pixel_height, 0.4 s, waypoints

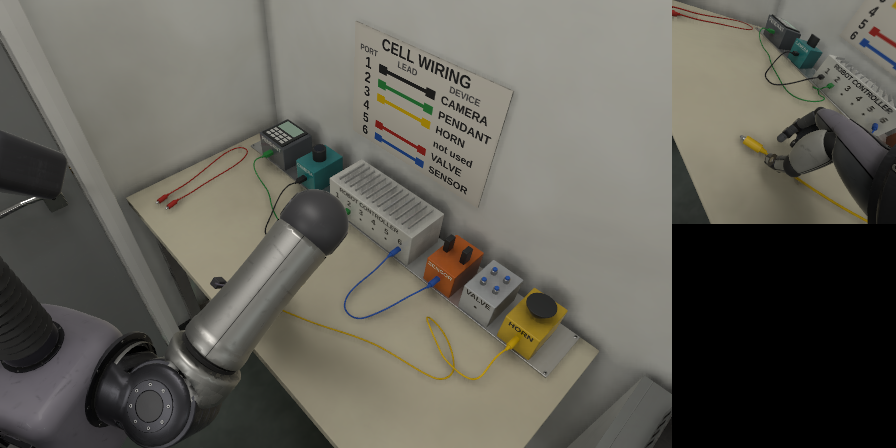R -171 860 604, -31 94 15, 43 0 90, 12, tips 12 22 104, 12 57 105, 6 36 62, -8 34 55. Base. Camera 905, 0 72 69, 100 1 0

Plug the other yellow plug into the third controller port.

R256293021501498500501t500500500i500500500m500500500r500500499 B500500500
